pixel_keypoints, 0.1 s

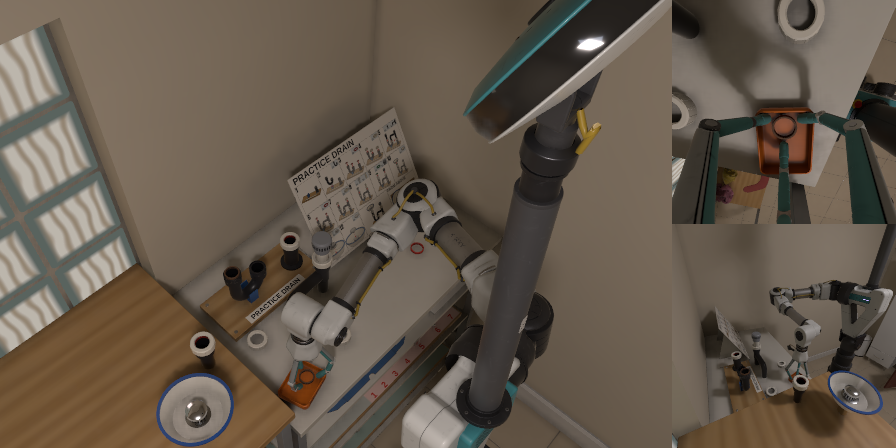R -74 380 1640, 0 63 77, 52 66 -54, 46, tips 0 -29 199, 25 15 199, -26 15 199. Base. Camera 1522, 0 -64 -77

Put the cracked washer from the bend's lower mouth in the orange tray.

R468683492462701493476736491t500500499i502501500m500500500 B500500500
